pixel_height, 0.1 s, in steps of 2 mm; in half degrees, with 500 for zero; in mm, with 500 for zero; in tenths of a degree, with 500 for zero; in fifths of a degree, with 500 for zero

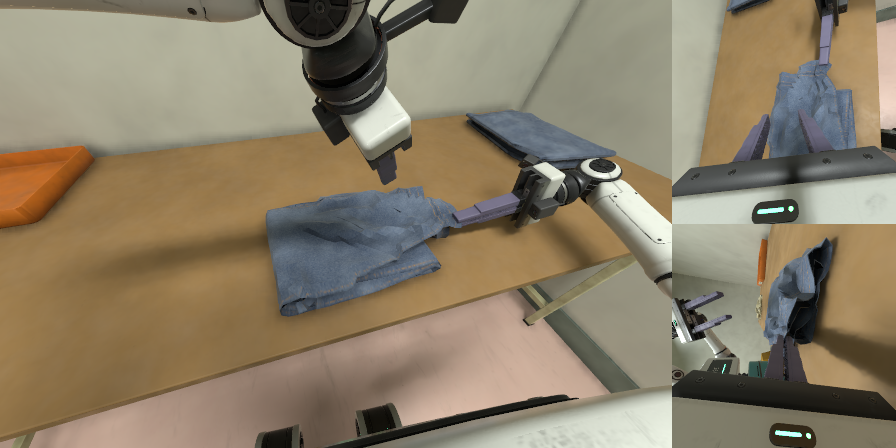R 257 326 329, -95 27 -16, 27 96 5, 3. L 68 191 326, 32 79 53, 44 37 -82, 53. Base. Head -10 46. Camera 1186, 0 72 69, 100 0 0

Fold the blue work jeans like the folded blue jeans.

R459218430500500500497 L377160498500500500503 B500500500
